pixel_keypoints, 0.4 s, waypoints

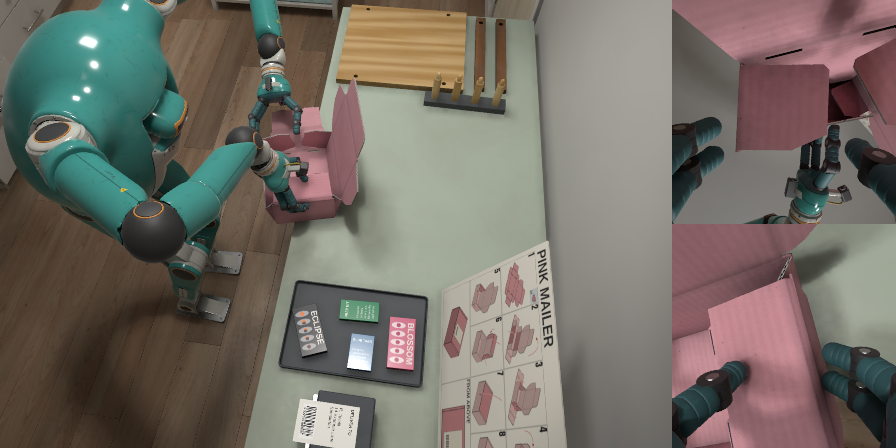R -80 -76 1222, 43 34 84, -8 94 -34, 54, tips 0 -36 146, 12 35 147, -12 35 147. L -151 -232 1330, 8 98 -18, 96 -12 -25, 89, tips 0 53 145, 12 -53 147, -12 -52 147. Base. Camera 1095, -3 -51 -86

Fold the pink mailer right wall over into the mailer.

R439418502467432501464471502t500501500m500498500 L439307493464367493421379494t500500500i500499500m500499500 B500500500
